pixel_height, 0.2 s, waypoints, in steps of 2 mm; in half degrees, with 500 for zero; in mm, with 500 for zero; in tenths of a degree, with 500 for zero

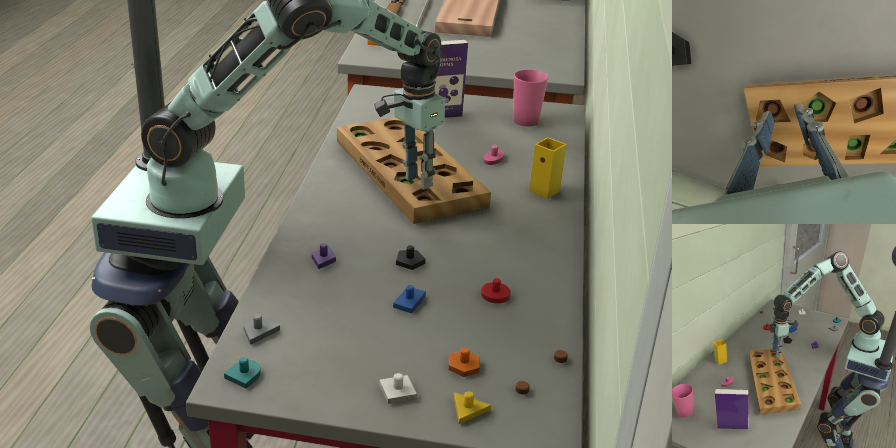R 180 964 1803, 5 100 -1, -55 3 83, 38. Base. Camera 1949, 0 52 86, 100 -1 0

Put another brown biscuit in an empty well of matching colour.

R443199492499520494500 B500500500
